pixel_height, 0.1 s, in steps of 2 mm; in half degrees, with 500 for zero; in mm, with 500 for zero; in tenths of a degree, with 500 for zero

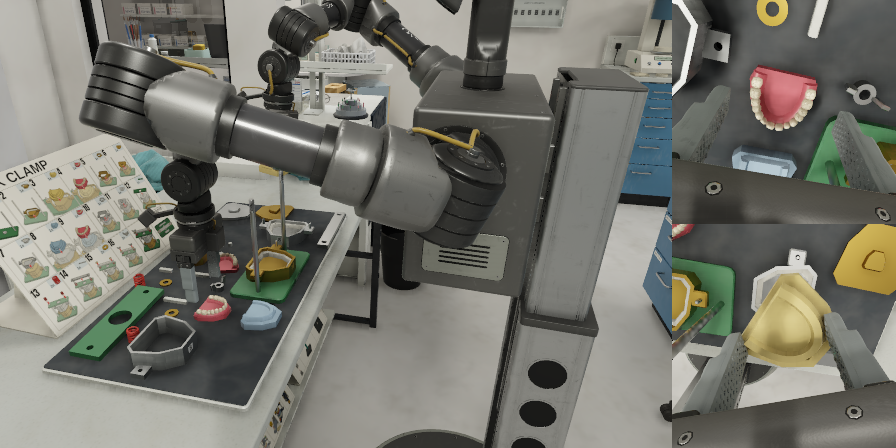R -136 353 1091, -7 100 -1, -16 0 99, 60. L -243 489 775, 0 100 0, 23 0 97, 79. Base. Camera 1386, 0 43 90, 100 0 0

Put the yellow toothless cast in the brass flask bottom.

R265145539500533500490 L203281448500500500500 B500500500
